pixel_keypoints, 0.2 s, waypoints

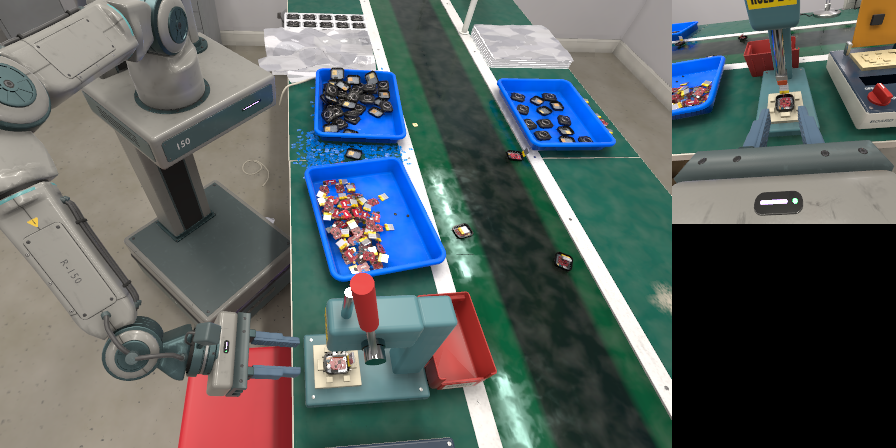R -72 209 605, 90 20 39, 8 80 -60, 36. Camera 696, 6 -61 -79

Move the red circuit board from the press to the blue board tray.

R403696543478675521479722527
